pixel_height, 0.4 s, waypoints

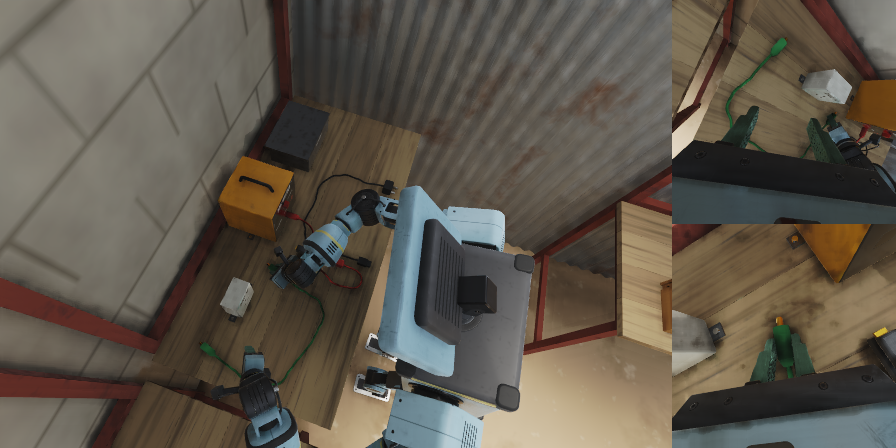R -132 1285 429, -47 82 33, 59 1 81, 22. L -173 1100 96, -29 86 41, 8 -41 91, 68. Base. Camera 1302, 6 90 43, 100 -7 0

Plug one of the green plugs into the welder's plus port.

R275269017500500500478 L226359138475532531492 B500500500
